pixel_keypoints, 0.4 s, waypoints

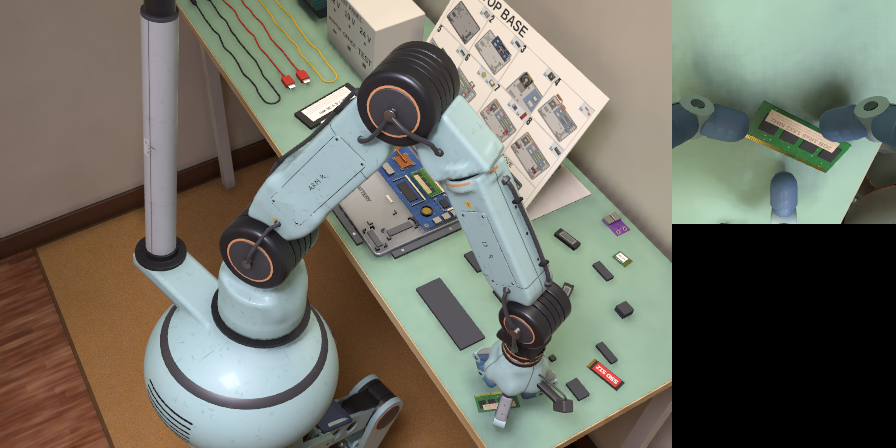R 269 277 1303, 0 63 78, -99 12 -9, 46, tips 0 -31 133, 27 16 133, -27 15 133. Base. Camera 1199, 0 -63 -78

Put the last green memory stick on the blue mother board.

R679705507688756507645764507t500500500i500500500m500500500
